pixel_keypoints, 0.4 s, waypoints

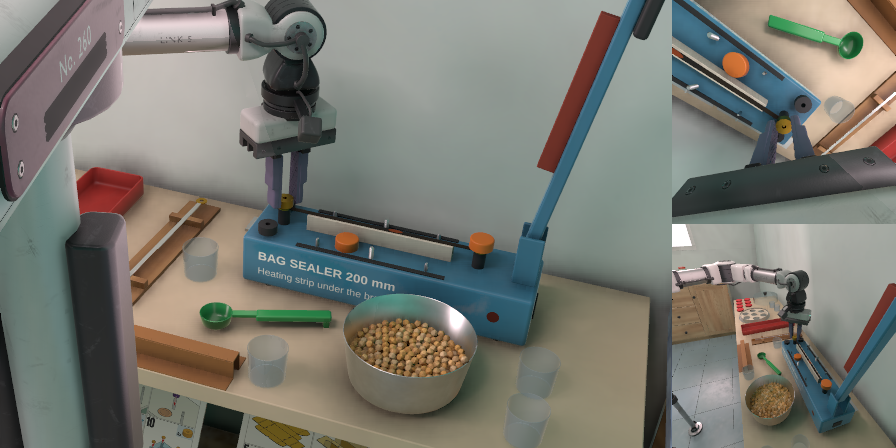R -65 -38 1200, -7 85 52, -85 22 -48, 20. Base. Camera 710, 7 -85 -52

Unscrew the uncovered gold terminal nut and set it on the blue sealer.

R453327500450449499447461501 B500500500
